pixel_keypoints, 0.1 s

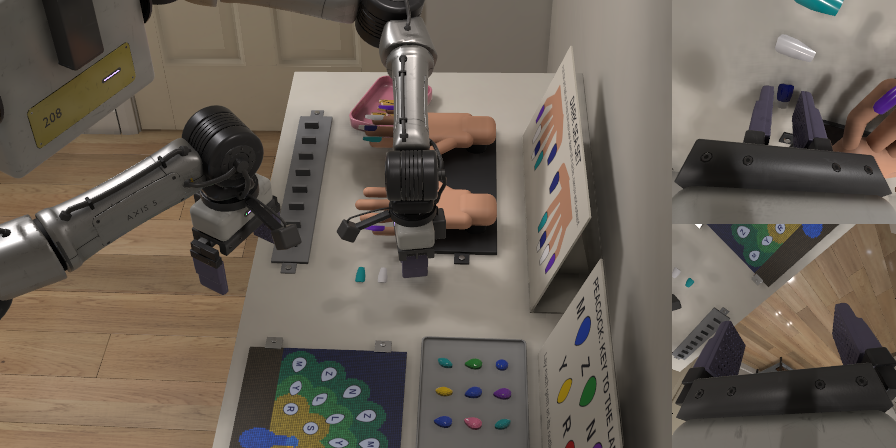R -119 39 1392, 6 74 67, -58 57 -58, 94. L 119 58 1721, 6 74 67, -7 -67 74, 23. Base. Camera 1232, -6 -74 -67

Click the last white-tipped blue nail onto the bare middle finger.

R392436500 L575471502574543502578572502 B500500500
